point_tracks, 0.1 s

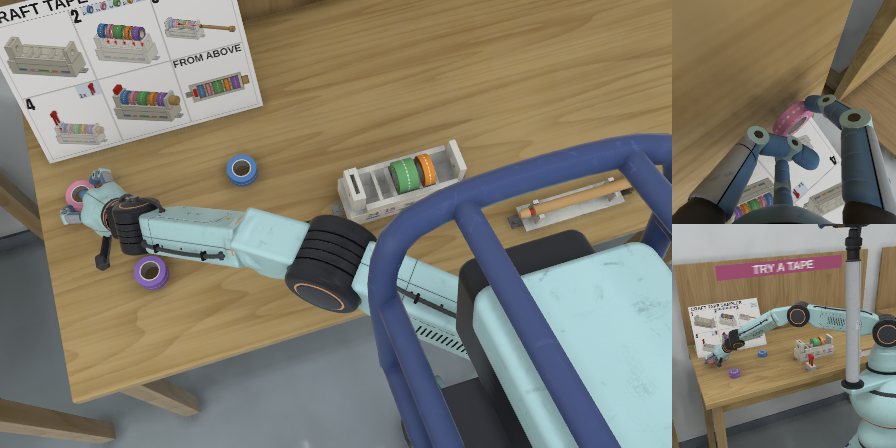R -450 -43 1252, -59 -18 79, -58 -58 -57, 51, tips 0 28 103, 34 15 149, -32 15 149. Base. Camera 1189, 1 -34 -94
0: (111.3, 210.8, 1.158)
1: (104.4, 211.2, 1.272)
2: (74.0, 188.0, 1.232)
3: (0.000, 0.028, 0.103)
4: (0.034, 0.015, 0.149)
5: (-0.032, 0.015, 0.149)
base: (0.000, 0.000, 0.000)

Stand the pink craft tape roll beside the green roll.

0: (118.7, 209.6, 1.128)
1: (114.8, 202.6, 1.243)
2: (88.3, 185.8, 1.211)
3: (0.000, 0.027, 0.104)
4: (0.021, 0.013, 0.146)
5: (-0.019, 0.012, 0.146)
